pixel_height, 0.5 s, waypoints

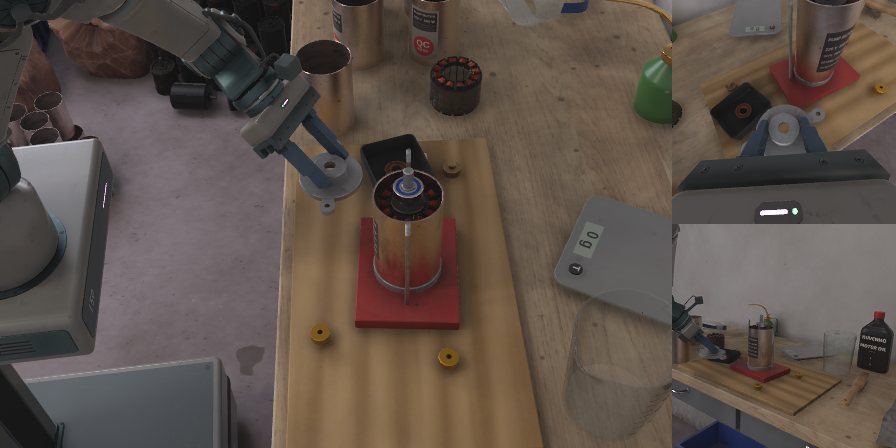R -57 778 763, 63 71 -32, -45 0 -89, 44. Camera 868, -5 76 65, 100 6 0

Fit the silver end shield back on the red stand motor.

R334104216500500500490
